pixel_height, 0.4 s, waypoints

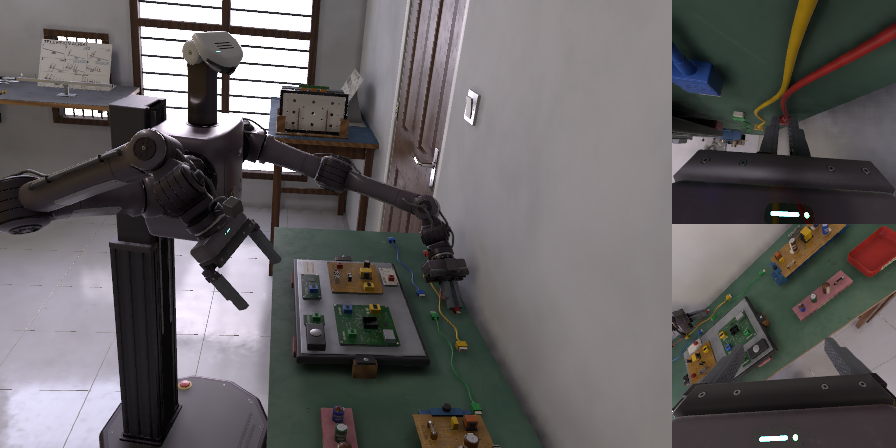R -95 501 883, 65 76 1, -37 32 -87, 110. L 377 747 1267, 22 60 -77, 96 0 28, 13. Base. Camera 768, 4 40 92, 100 -9 0

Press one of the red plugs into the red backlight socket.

R257278267500500500500 L436284049524518465487 B500500500
